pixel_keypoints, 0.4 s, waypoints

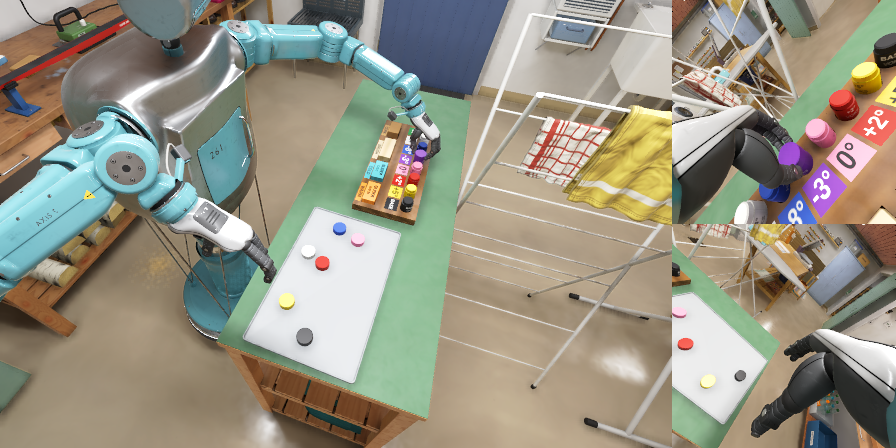R -165 63 569, -4 63 78, 95 27 -17, 96, tips 15 -12 123, 21 106 124, 4 106 125. L 290 -241 1145, -4 63 78, -87 -41 28, 31, tips 15 -23 124, 24 -69 125, 7 -68 126. Base. Camera 797, 4 -63 -78

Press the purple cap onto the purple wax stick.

R387485500 L593348501575388502592398500t500503500i500497500m500497500 B500500500
